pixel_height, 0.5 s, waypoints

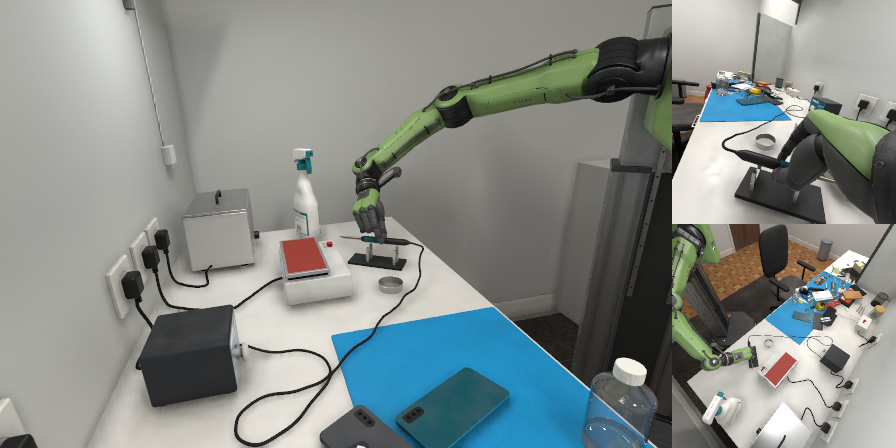R 92 345 848, 25 87 -42, -44 -28 -85, 5, tips 16 30 124, 17 55 125, 6 45 63, -10 44 55. Camera 411, -2 33 94, 100 6 0

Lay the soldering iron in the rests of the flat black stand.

R380242056500500505495t502516495i502484493m500500500r500499501
